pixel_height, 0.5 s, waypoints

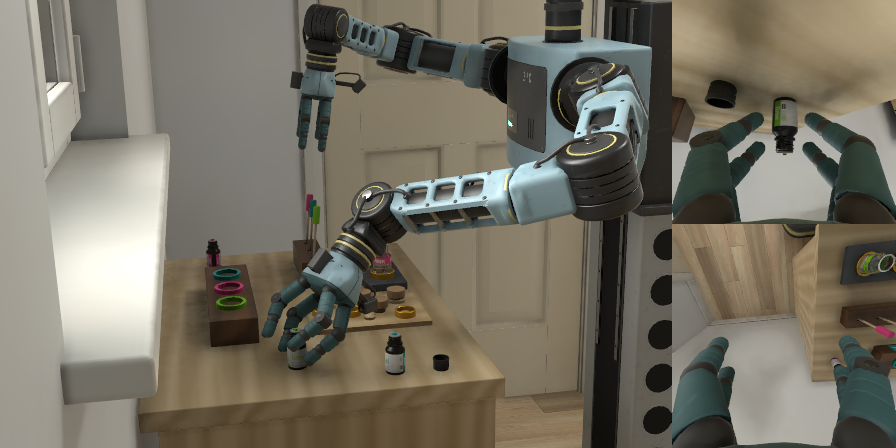R -59 320 1817, -17 99 -1, 7 0 -100, 112, tips 19 -66 131, 19 66 131, -19 66 131, -19 -66 131. L -75 483 1178, -58 67 -46, 62 0 -78, 42, tips 19 29 132, 19 -29 131, -19 -29 131, -19 29 131. Base. Camera 522, -1 26 96, 100 3 0

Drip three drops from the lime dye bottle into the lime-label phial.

R310137201 L291341039500500500478t500489500i500511500m500500500r500500500 B501501500
